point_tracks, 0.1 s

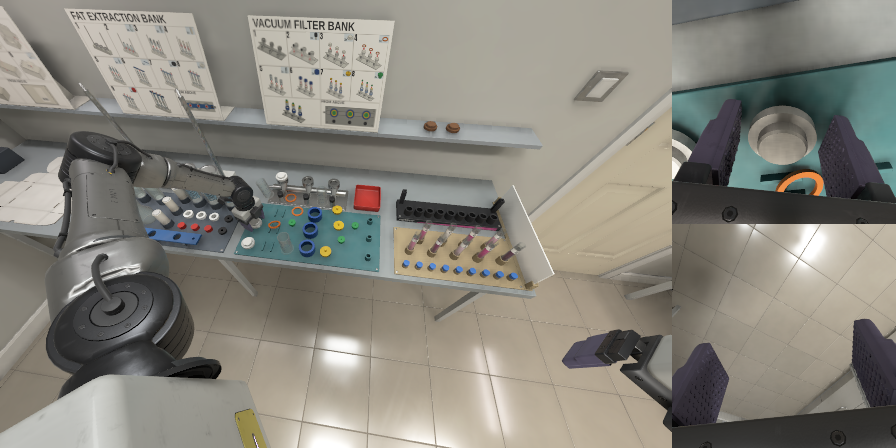R 329 194 249, 0 58 81, 57 67 -48, 94. L -322 -11 879, 0 58 81, 47 -72 51, 60. Head 55 54. Camera 1515, 0 -58 -81
0: (821.5, 407.2, 0.151)
1: (575.3, 349.7, 0.276)
2: (700.1, 458.0, 0.222)
10: (242.7, 199.8, 0.782)
11: (259.6, 213.1, 0.900)
12: (246.2, 227.6, 0.859)
head: (0.966, 0.949)

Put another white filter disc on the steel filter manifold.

10: (242.7, 199.8, 0.782)
11: (258.4, 214.4, 0.896)
12: (247.5, 226.2, 0.863)
